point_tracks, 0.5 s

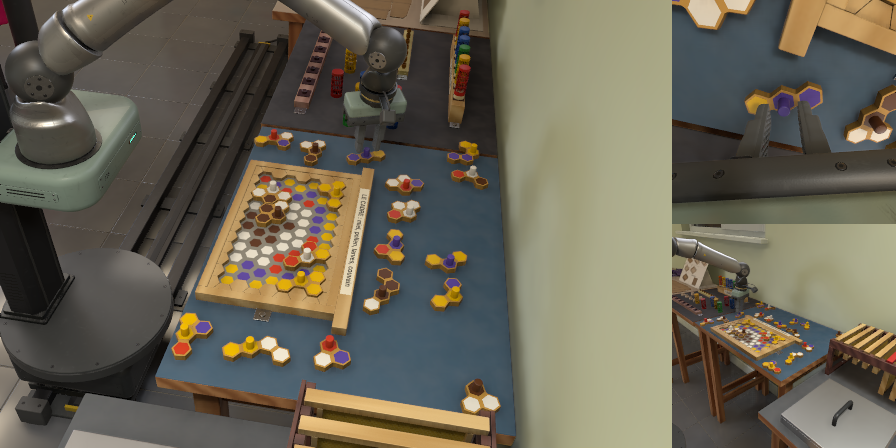R 64 -159 1296, -10 65 76, -97 12 -23, 26. Base. Camera 779, 6 -74 -67
0: (375.3, 96.1, 1.205)
1: (377.5, 142.6, 1.301)
2: (355.8, 144.8, 1.291)
base: (0.000, 0.000, 0.000)

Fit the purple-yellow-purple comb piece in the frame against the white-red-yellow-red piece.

0: (374.7, 101.9, 1.213)
1: (377.0, 147.7, 1.309)
2: (355.4, 149.9, 1.299)
